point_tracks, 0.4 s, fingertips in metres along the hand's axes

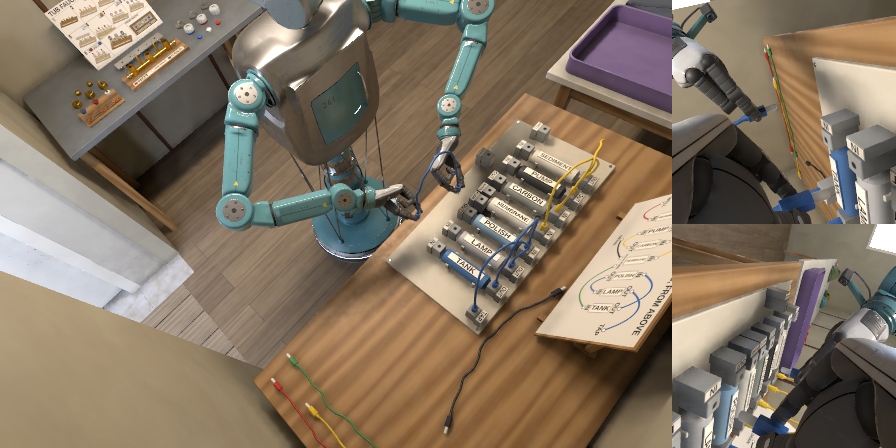R 226 -29 1099, 79 62 7, 58 -77 28, 3, tips 16 35 124, 16 61 125, 7 45 62. L 349 -108 1113, 57 82 1, 81 -57 12, 2, tips 16 -35 124, 16 -60 125, 7 -45 62. Base. Camera 1147, -20 -46 -87
0: (381.9, 186.3, 1.091)
1: (412.8, 215.6, 1.096)
2: (416.9, 209.6, 1.102)
3 thumb: (0.016, 0.035, 0.124)
4 index: (0.016, 0.061, 0.125)
5 middle: (0.007, 0.045, 0.062)
10: (432.9, 151.2, 1.112)
11: (459.8, 183.3, 1.114)
12: (453.7, 187.7, 1.112)
13 thumb: (0.016, -0.035, 0.124)
14 index: (0.016, -0.060, 0.125)
15 middle: (0.007, -0.045, 0.062)
base: (0.000, 0.000, 0.000)

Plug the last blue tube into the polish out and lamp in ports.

0: (382.1, 187.3, 1.091)
1: (413.2, 216.2, 1.097)
2: (416.9, 210.9, 1.102)
3 thumb: (0.017, 0.052, 0.119)
4 index: (0.018, 0.044, 0.119)
5 middle: (0.006, 0.045, 0.062)
10: (433.1, 152.1, 1.111)
11: (459.7, 184.5, 1.114)
12: (454.3, 188.4, 1.112)
13 thumb: (0.017, -0.051, 0.119)
14 index: (0.019, -0.045, 0.120)
15 middle: (0.006, -0.045, 0.063)
base: (-0.005, 0.002, 0.010)
